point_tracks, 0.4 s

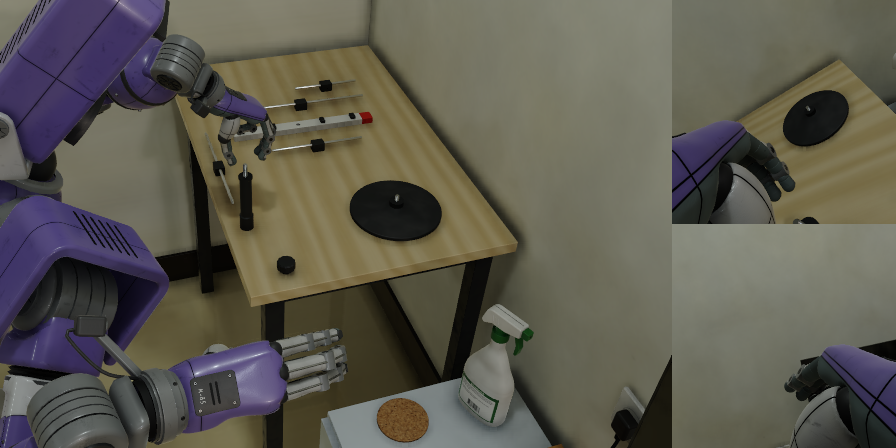R -57 127 823, 33 -5 94, 93 -17 -34, 96, tips 15 -12 123, 21 106 124, 4 106 125, -13 107 122. L -157 -121 1415, -5 76 65, -87 28 -40, 38, tips 15 -21 124, 24 -73 126, 6 -73 125, -10 -40 66. Base. Camera 997, 5 -76 -65
0: (224.8, 375.5, 0.710)
1: (229.1, 355.2, 0.843)
2: (332.1, 341.3, 0.803)
3: (0.015, -0.012, 0.123)
4: (0.021, 0.106, 0.124)
5: (0.004, 0.106, 0.125)
6: (-0.013, 0.107, 0.122)
10: (243.8, 94.3, 1.337)
11: (230.1, 157.7, 1.403)
12: (260.3, 149.5, 1.426)
13: (0.015, -0.021, 0.124)
14: (0.024, -0.073, 0.126)
15: (0.006, -0.073, 0.125)
16: (-0.010, -0.040, 0.066)
base: (0.000, 0.000, 0.000)

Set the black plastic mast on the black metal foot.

0: (224.6, 375.3, 0.710)
1: (228.9, 355.0, 0.843)
2: (332.0, 341.1, 0.804)
10: (242.7, 119.5, 1.371)
11: (229.9, 180.7, 1.437)
12: (259.5, 172.1, 1.460)
13: (0.015, -0.020, 0.124)
